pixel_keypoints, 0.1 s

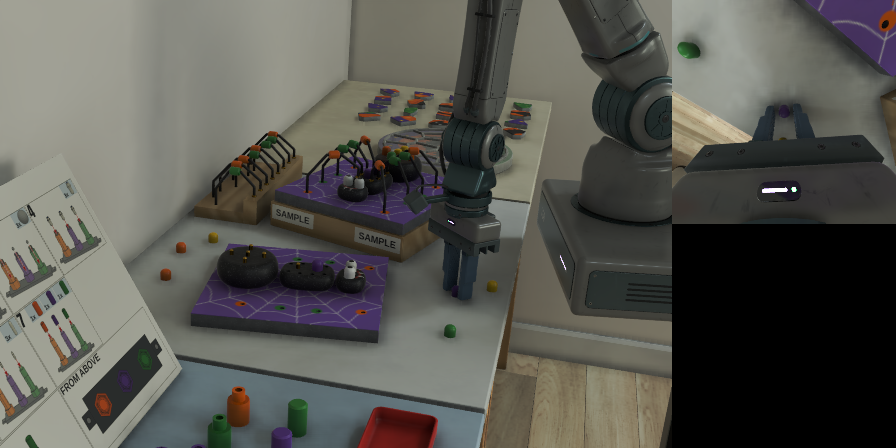R 181 93 1446, -5 93 36, -51 -34 79, 26. Base. Camera 1419, 5 -93 -36

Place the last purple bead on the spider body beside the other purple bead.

R628479500624596507615588493 B500500500
